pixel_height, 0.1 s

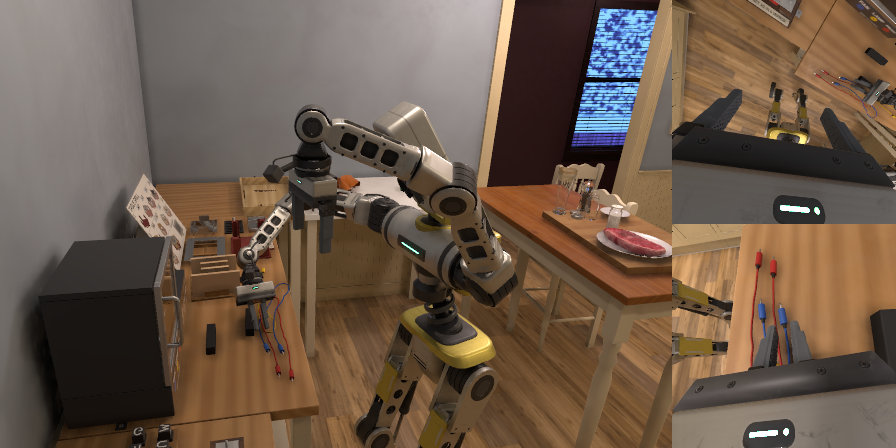R -189 804 1202, 27 71 -65, -92 0 -39, 19. L -36 367 857, 0 100 0, -46 0 89, 110. Base. Camera 858, 1 37 93, 100 -3 0

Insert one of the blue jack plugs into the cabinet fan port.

R263332043500498500500 L310233491 B500500500
